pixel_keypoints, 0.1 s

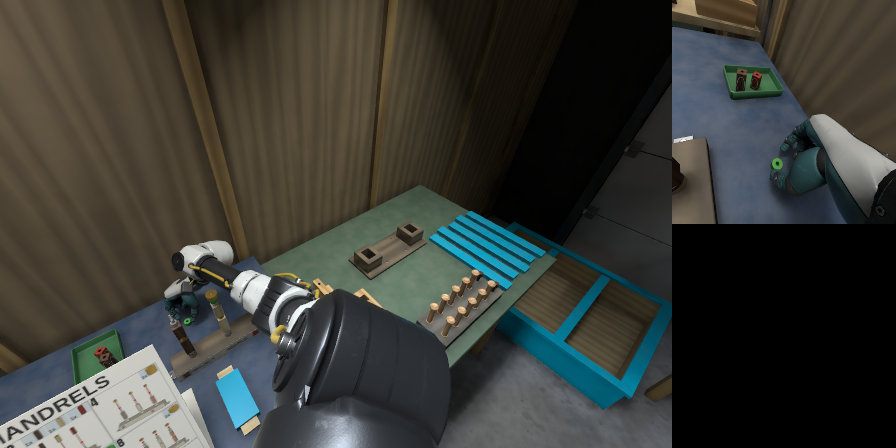R -414 254 828, -4 91 42, -99 -8 8, 16, tips 15 25 124, 15 69 126, 7 43 74, -10 40 66, -22 39 59. Base. Head -79 40. Camera 1559, 0 -77 -64

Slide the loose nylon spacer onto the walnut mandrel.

R341584502t500500500i500500500m500500500r500500500l500500500 B500500500 E501500
